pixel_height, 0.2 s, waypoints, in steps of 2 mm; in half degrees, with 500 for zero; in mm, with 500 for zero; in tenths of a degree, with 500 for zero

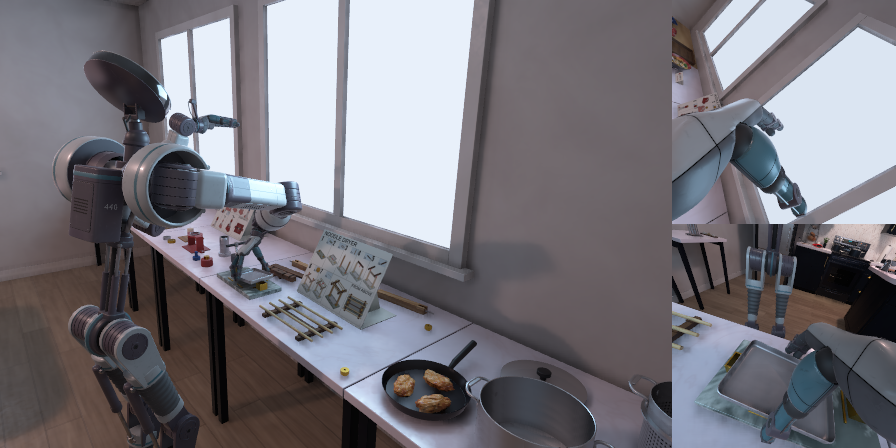R -359 718 1800, 23 94 -24, -78 3 -63, 119, tips 21 -16 150, 30 132 152, 6 132 153. L -465 69 2011, 95 9 30, 30 3 -95, 119, tips 21 13 152, 30 -130 154, 6 -130 154. Base. Camera 1577, 1 26 97, 100 -3 0

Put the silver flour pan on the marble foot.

R251272429500500500490t500510502i500490502m500489501 B500500500
